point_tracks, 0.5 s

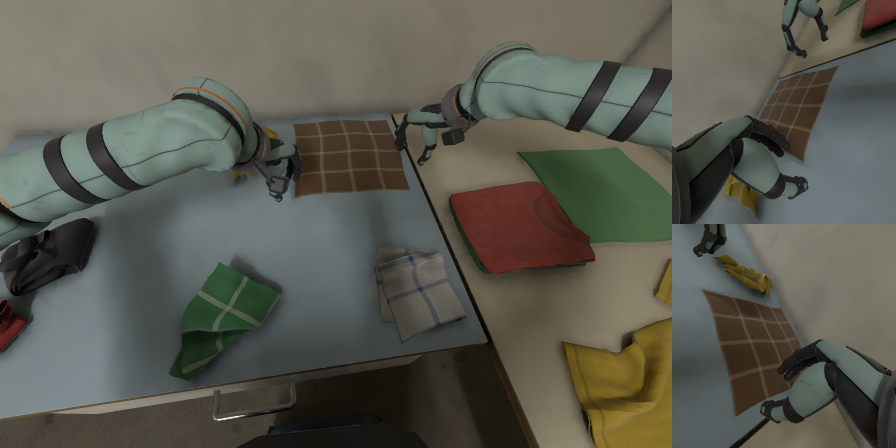R 146 -138 532, -3 57 82, -59 -67 45, 39, tips 12 14 104, 18 65 105, 4 65 106. L -87 -67 477, -2 57 82, -39 75 -53, 39, tips 13 -14 105, 18 -65 105, 3 -65 105. Base. Head -5 38. Camera 566, 2 -58 -82
0: (429.6, 91.5, 0.434)
1: (421.6, 160.0, 0.519)
2: (399.9, 143.2, 0.546)
3: (0.012, 0.014, 0.104)
4: (0.018, 0.065, 0.105)
5: (0.004, 0.065, 0.106)
10: (274.0, 124.3, 0.378)
11: (276.4, 196.2, 0.461)
12: (293.0, 173.3, 0.492)
13: (0.013, -0.014, 0.105)
14: (0.018, -0.065, 0.105)
15: (0.003, -0.065, 0.105)
base: (0.000, 0.000, 0.000)
head: (-0.087, 0.664)

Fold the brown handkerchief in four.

0: (418.3, 110.2, 0.463)
1: (413.6, 170.6, 0.551)
2: (390.3, 156.9, 0.571)
4: (0.018, 0.064, 0.105)
5: (0.004, 0.064, 0.105)
10: (291.3, 122.0, 0.435)
11: (289.2, 184.9, 0.520)
12: (306.9, 167.1, 0.548)
13: (0.013, -0.015, 0.105)
14: (0.018, -0.064, 0.105)
15: (0.003, -0.064, 0.105)
